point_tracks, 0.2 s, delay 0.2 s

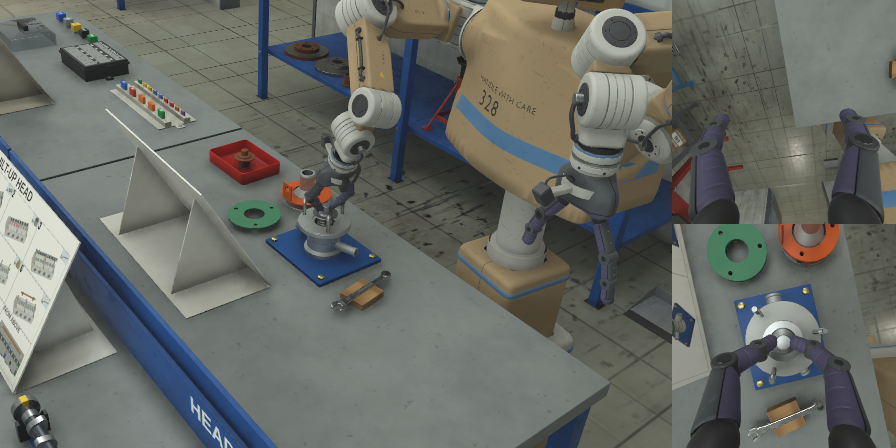R -20 -40 1630, -22 54 81, 92 -16 36, 12, tips 0 -15 145, 0 13 146. L 312 53 1040, -6 84 53, -50 -49 72, 126, tips 0 75 146, 0 -74 147. Base. Camera 961, 6 -84 -53
0: (338.3, 169.9, 1.533)
1: (318.7, 205.1, 1.624)
2: (332.7, 202.8, 1.636)
3: (0.000, -0.015, 0.145)
4: (0.000, 0.013, 0.146)
10: (587.0, 184.7, 0.976)
11: (529.3, 234.9, 1.092)
12: (606.7, 292.1, 0.987)
13: (0.000, 0.075, 0.146)
14: (0.000, -0.074, 0.147)
base: (0.000, 0.000, 0.000)

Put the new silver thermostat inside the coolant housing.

0: (338.3, 176.0, 1.540)
1: (321.3, 210.6, 1.633)
2: (330.2, 209.1, 1.641)
3: (0.000, -0.002, 0.140)
4: (0.000, -0.007, 0.136)
10: (587.9, 184.9, 0.976)
11: (530.1, 235.2, 1.092)
12: (607.6, 292.3, 0.987)
